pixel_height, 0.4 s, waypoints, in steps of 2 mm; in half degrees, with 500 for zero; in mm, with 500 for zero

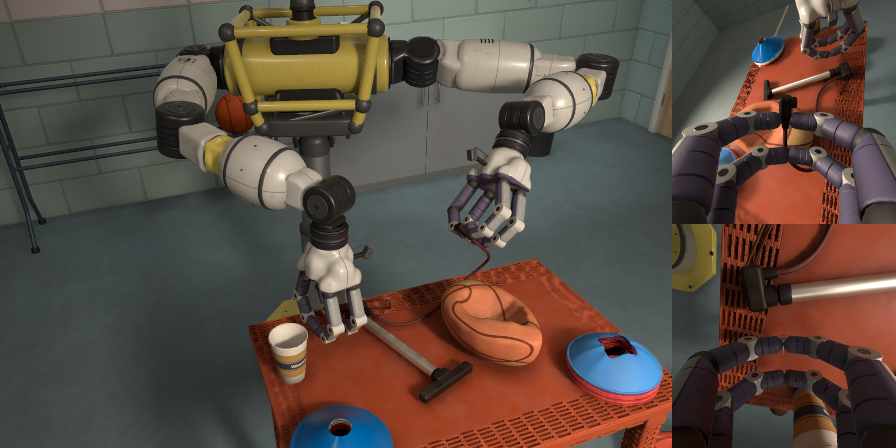R -56 889 1051, -5 100 -5, 54 -1 -84, 1, tips 30 -14 210, 29 12 210, -29 11 210, -29 -10 210. L 294 726 1147, -41 67 -62, -50 40 77, 10, tips 30 19 211, 29 -16 210, -29 -1 207, -29 17 208. Camera 1639, -2 50 87, 100 4 0

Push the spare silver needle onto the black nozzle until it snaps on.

R330311399500499500499t500505497i500493496m500492496r500509496 L475243457500500499490t500477486i503533476m500526480r500471482
